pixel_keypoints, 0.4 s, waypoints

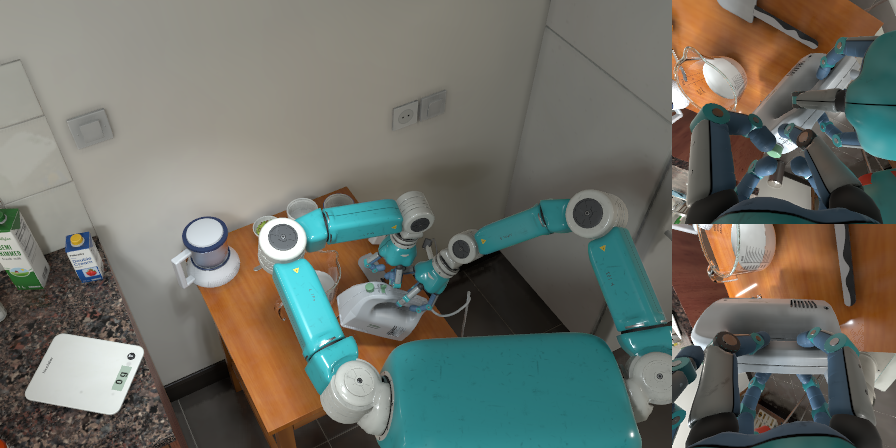R 163 173 1685, -59 58 56, 66 75 -9, 44, tips 0 -29 122, 28 0 122, 0 28 122, -30 0 123. L 118 117 1645, -21 66 72, 97 5 24, 6, tips 0 0 123, 19 0 91, 0 -19 91, -19 0 91. Base. Camera 1561, -3 -66 -75

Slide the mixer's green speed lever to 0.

R603566499561595498575619499t500530484i460501472m501459472r542501471 L563527503553578503543577503t500500500i500500500m500500500r500500500
